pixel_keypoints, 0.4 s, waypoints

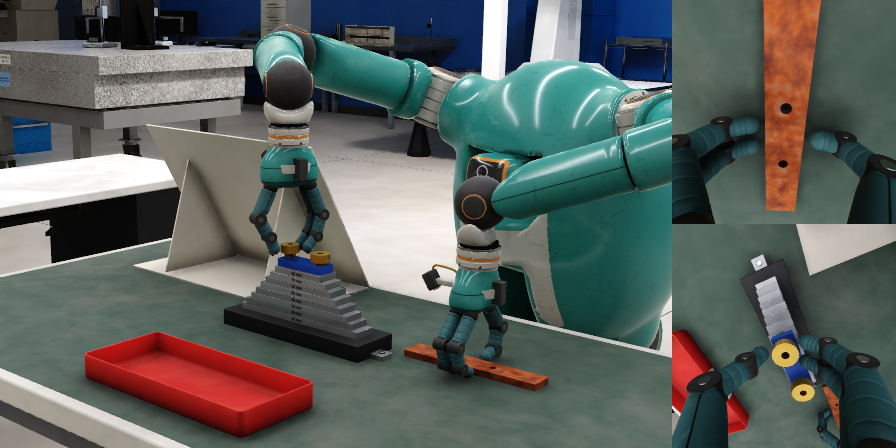R -70 28 1560, -1 98 22, 86 -11 50, 32, tips 0 -25 145, 12 24 146, -12 24 147. L 188 201 1437, -2 98 21, 64 -15 75, 47, tips 0 33 129, 12 -31 131, -12 -31 131. Base. Camera 499, 1 -98 -21

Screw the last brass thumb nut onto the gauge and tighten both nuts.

R453408499452532492456520508t500500500i500500500m500500500 L639591500649707501620727499t500500500i500499499m500500499 B500500500
